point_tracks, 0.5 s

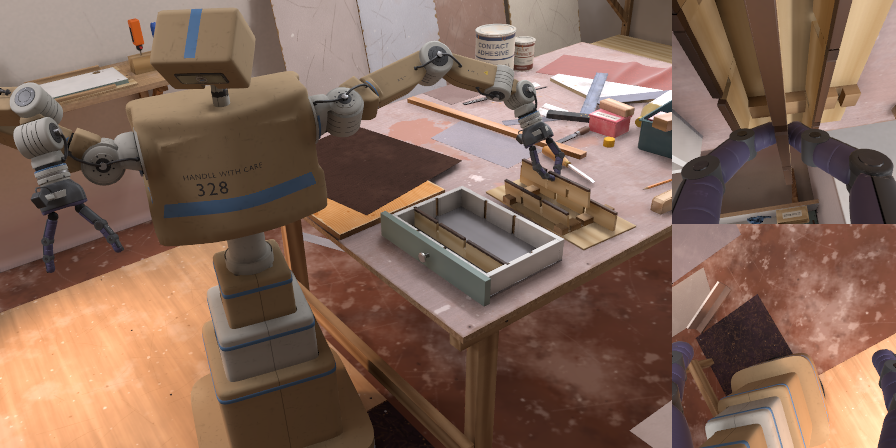R -487 61 1289, 30 94 14, -94 27 18, 126, tips 0 -74 146, 0 74 147. L 589 -133 1809, 41 91 3, 86 -39 32, 1, tips 0 8 145, 0 -10 146. Base. Camera 981, -8 -85 -52
0: (59.8, 195.5, 1.272)
1: (115.5, 244.6, 1.275)
2: (49.0, 264.6, 1.302)
3: (0.000, -0.074, 0.146)
4: (0.000, 0.074, 0.147)
10: (535.3, 133.2, 1.806)
11: (556.0, 172.5, 1.813)
12: (550.2, 175.4, 1.806)
13: (0.000, 0.008, 0.145)
14: (0.000, -0.010, 0.146)
base: (0.000, 0.000, 0.000)

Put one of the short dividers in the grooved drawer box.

0: (59.7, 195.6, 1.272)
1: (115.5, 244.7, 1.275)
2: (49.0, 264.7, 1.302)
10: (522.8, 121.4, 1.781)
11: (538.9, 163.7, 1.777)
12: (531.8, 165.6, 1.775)
13: (0.000, -0.020, 0.126)
14: (0.000, 0.033, 0.114)
